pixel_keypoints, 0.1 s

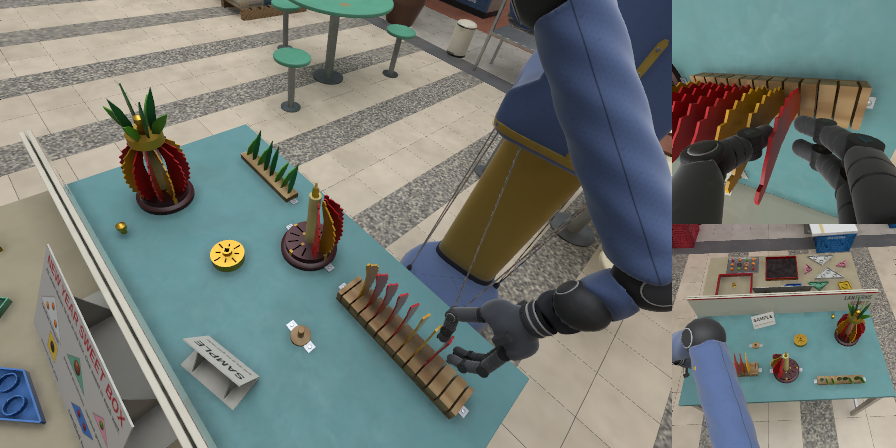R 247 256 693, -51 49 70, 52 83 -20, 21, tips 0 -22 177, 15 21 178, -15 21 178. Base. Camera 813, 13 -64 -76

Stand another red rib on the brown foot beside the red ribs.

R664656500610668499620690501t500500500i500500500m500500500 B500500500
